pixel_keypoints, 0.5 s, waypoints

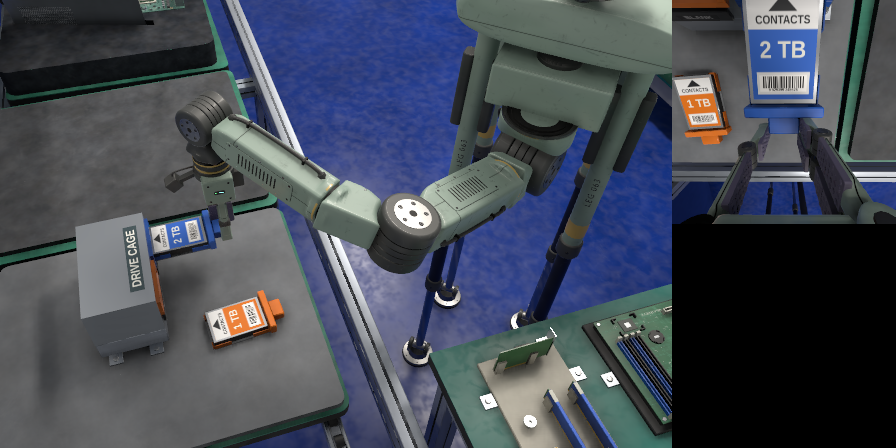R -210 -2 1181, -1 67 74, -30 -71 64, 35. Base. Camera 1783, 1 -67 -74

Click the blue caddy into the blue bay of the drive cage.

R349438490361520493358494488 B499500500
